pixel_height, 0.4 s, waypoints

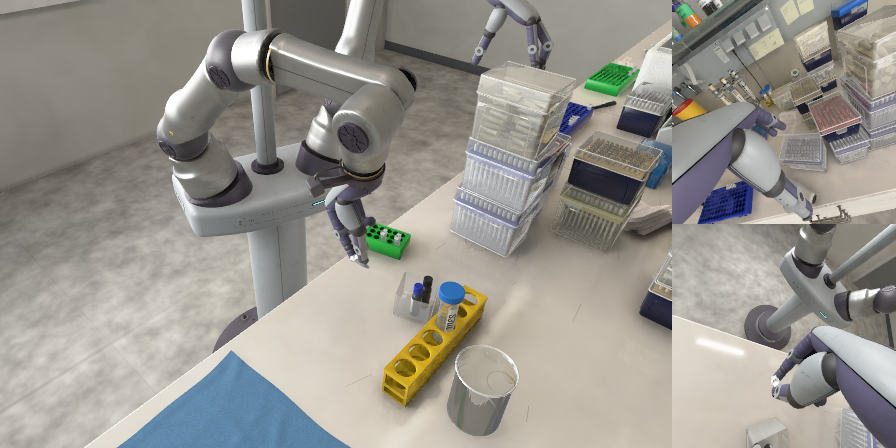R 41 523 607, 28 92 -27, -41 37 83, 0, tips 16 38 138, 23 59 139, 6 35 91, -11 29 80. L 354 343 996, -4 99 -13, -85 3 52, 106, tips 17 12 136, 28 -115 137, 5 -116 138, -18 -116 134. Camera 596, 1 61 79, 100 -1 0

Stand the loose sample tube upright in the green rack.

R364221085481464532500t500508498i499494498m500499500r500500500 L505063253500500500500
